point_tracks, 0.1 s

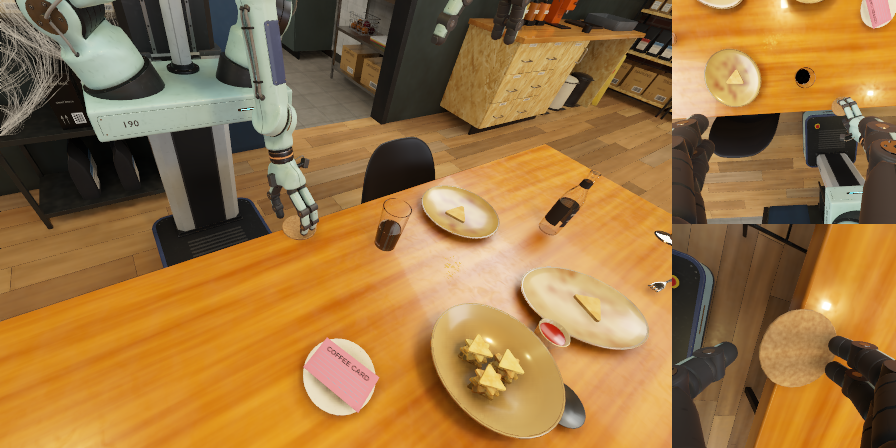R -120 -14 877, 8 83 55, 73 33 -60, 96, tips 0 -62 177, 15 57 178, -15 58 178. L 257 -353 573, -13 71 69, -84 29 -45, 152, tips 0 92 177, 15 -91 178, -15 -91 178. Camera 1383, 13 -71 -69
0: (285.1, 179.2, 0.811)
1: (279.5, 211.6, 0.912)
2: (306.3, 224.9, 0.842)
3: (0.000, -0.062, 0.177)
4: (0.015, 0.057, 0.178)
5: (-0.015, 0.058, 0.178)
10: (508.8, -56.6, 0.489)
11: (442.7, 30.9, 0.534)
12: (503.1, 29.9, 0.612)
13: (0.000, 0.092, 0.177)
14: (0.015, -0.091, 0.178)
15: (-0.015, -0.091, 0.178)

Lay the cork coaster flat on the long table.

0: (278.6, 180.4, 0.825)
1: (279.7, 216.7, 0.915)
2: (303.8, 222.8, 0.847)
3: (0.000, -0.056, 0.177)
4: (0.015, 0.052, 0.178)
5: (-0.015, 0.049, 0.178)
10: (508.8, -56.6, 0.489)
11: (442.7, 31.0, 0.533)
12: (503.1, 29.9, 0.612)
